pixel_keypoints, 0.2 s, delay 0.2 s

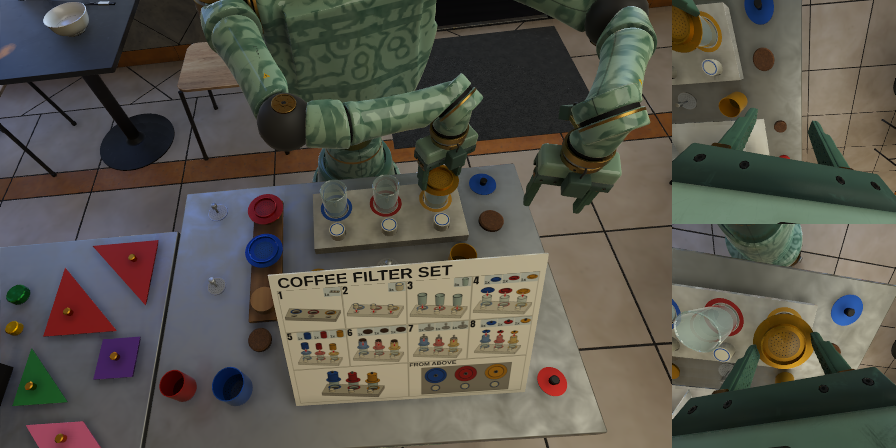R 221 -102 888, 9 51 85, 91 -39 14, 72. L 384 -40 735, 9 51 86, 97 17 -20, 72. Base. Camera 838, -9 -51 -85

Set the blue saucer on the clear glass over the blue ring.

R600360470 L743400500 B500500500
